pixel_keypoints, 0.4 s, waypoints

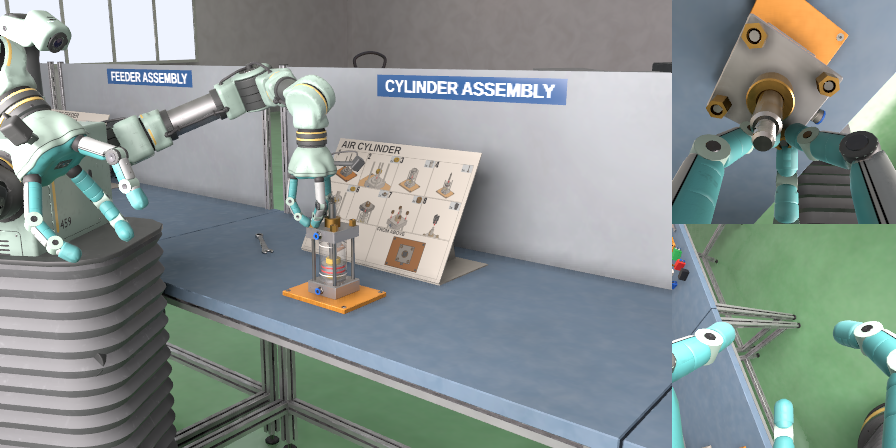R -254 2 817, 63 78 -6, -68 59 43, 86, tips 0 -51 147, 45 25 147, -45 25 147. L -44 -7 1442, 2 97 24, 35 22 -91, 6, tips 0 10 145, 8 -8 145, -12 -4 145. Base. Camera 504, -2 -97 -24

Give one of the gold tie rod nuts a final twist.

R211380501301460502251540499t500499500i500500500m499500500 L475404501481497490472488511t499474482i469526466m540514465 B500500500
